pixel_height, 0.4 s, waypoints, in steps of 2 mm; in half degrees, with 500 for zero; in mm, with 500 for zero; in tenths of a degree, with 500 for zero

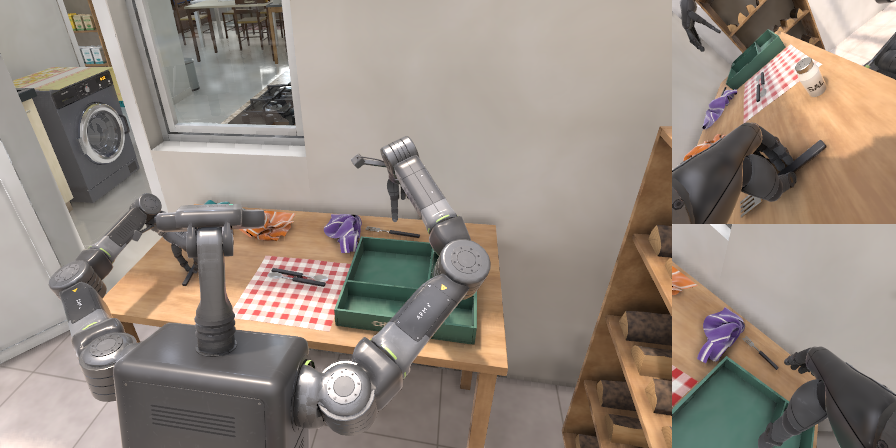R 125 634 1080, 0 100 0, 21 0 98, 96, tips 15 -12 123, 21 106 124, 4 106 125, -13 107 122, -28 104 102. L -487 830 1113, 0 100 0, -98 0 18, 10, tips 16 -33 124, 21 -58 126, 4 -57 125, -13 -54 122, -28 -54 109. Base. Camera 1605, -3 53 85, 100 6 0

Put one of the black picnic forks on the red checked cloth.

R396205486501500500500t500500500i500500500m500500500r500500500l500500500 L191263395500498500490t499488497i499507498m500502499r501501500l500500500
